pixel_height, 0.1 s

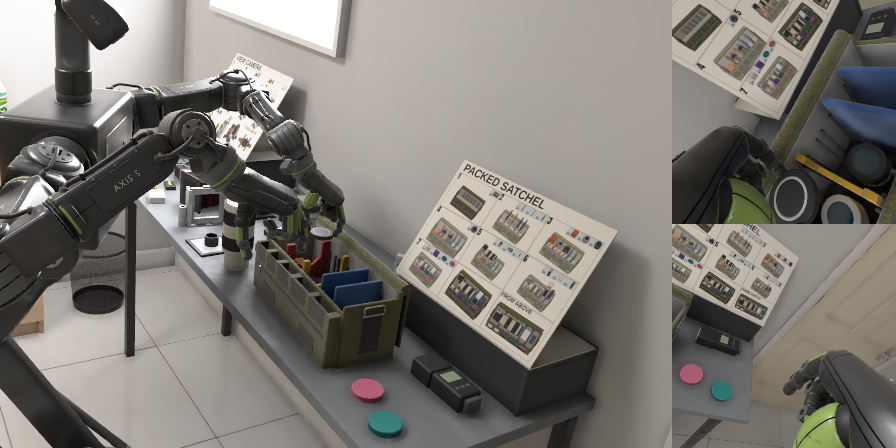R -39 446 965, 17 98 4, 96 -17 20, 45, tips 15 6 124, 15 87 125, 6 44 74, -10 40 66, -21 39 60. L 42 618 1463, -2 100 4, -100 -2 5, 31, tips 15 -16 124, 15 -79 125, 6 -45 62, -10 -42 56, -21 -42 51. Base. Camera 814, 5 38 92, 99 -12 0

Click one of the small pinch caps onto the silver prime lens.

R273247368500500500501t500500500m500500499r500500499l500500500 L321229196500500500485t501477495i502524495m500500500r499500500l501501501 B500500500
